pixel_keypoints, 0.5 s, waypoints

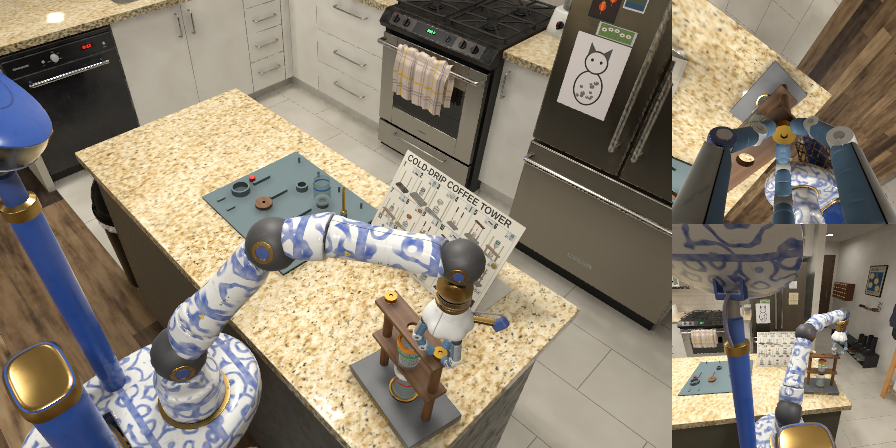R 200 244 1023, 0 73 68, -69 49 -53, 21, tips 0 -19 146, 17 7 146, -16 8 146. Base. Camera 1163, 0 -73 -68

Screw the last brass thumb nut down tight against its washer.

R611630500608685492597691508t500515493i476495488m517485488 B500500500
